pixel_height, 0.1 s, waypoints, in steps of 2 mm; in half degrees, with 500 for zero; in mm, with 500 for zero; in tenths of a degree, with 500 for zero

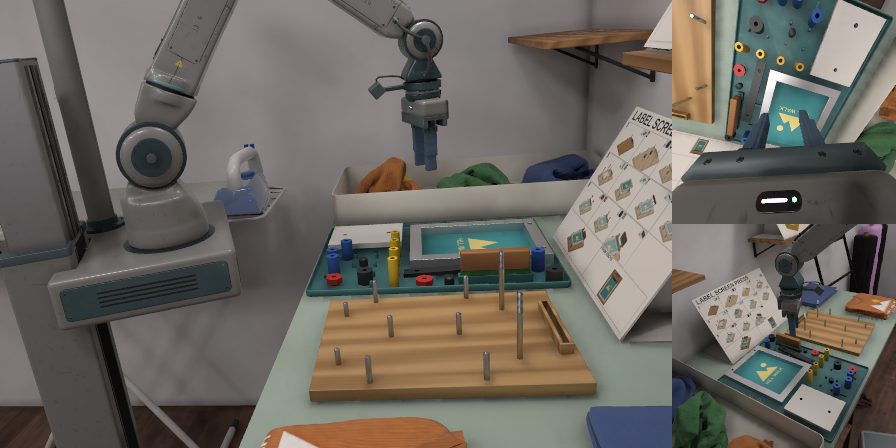R 147 250 1073, -1 100 0, -25 0 97, 42. Base. Camera 1256, -3 32 95, 99 10 0

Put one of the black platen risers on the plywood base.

R462184483500500499500 B500500500
